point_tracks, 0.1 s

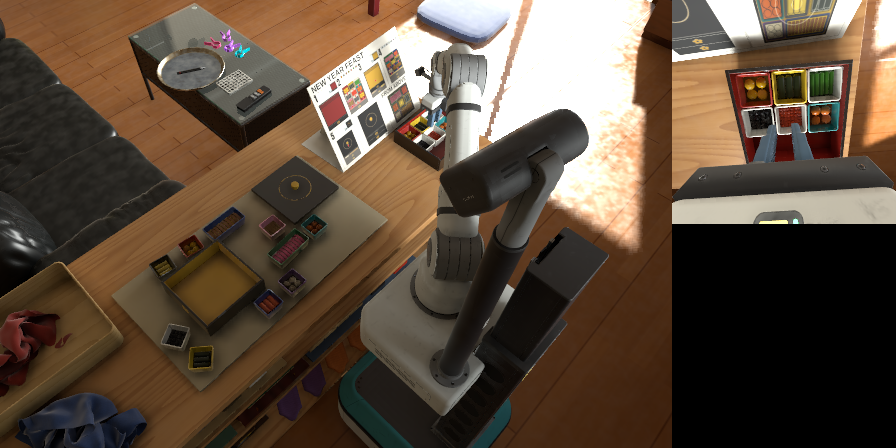R 317 -337 1736, 1 58 82, 70 -59 41, 21. Base. Camera 1308, 0 -59 -81
0: (438.0, 90.7, 1.637)
1: (428.5, 122.6, 1.727)
2: (436.3, 116.2, 1.744)
base: (0.000, 0.000, 0.000)

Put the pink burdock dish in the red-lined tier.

0: (424.5, 97.9, 1.619)
1: (415.5, 130.0, 1.708)
2: (423.5, 123.5, 1.725)
